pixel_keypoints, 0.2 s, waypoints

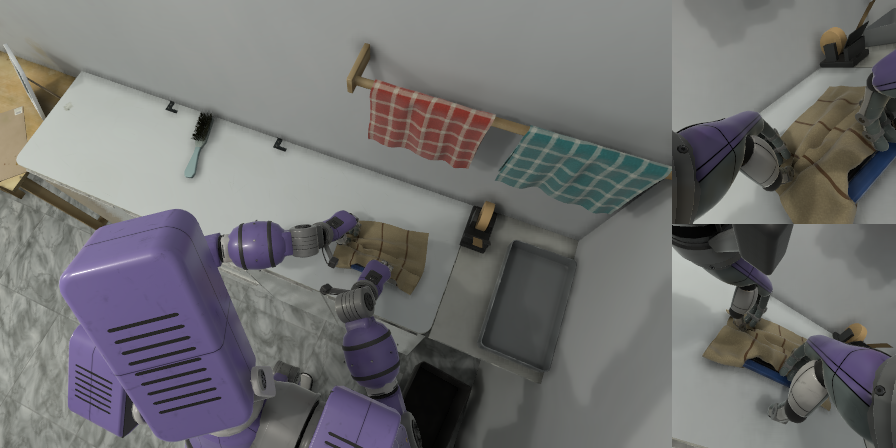R 94 153 1162, 6 34 94, 52 -81 26, 45, tips 15 17 125, 21 77 125, 4 77 125, -12 78 121. L 42 36 1224, 23 35 91, -61 78 -15, 11, tips 16 -36 123, 20 -63 125, 4 -61 125, -12 -57 121. Base. Camera 1965, -8 -36 -93

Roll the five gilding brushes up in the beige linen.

R534567501527600499540566501t500500500i500500500m500500500r500500500 L505496503509527502518510504t499505502i500500500m500500500r500501500 B500500500
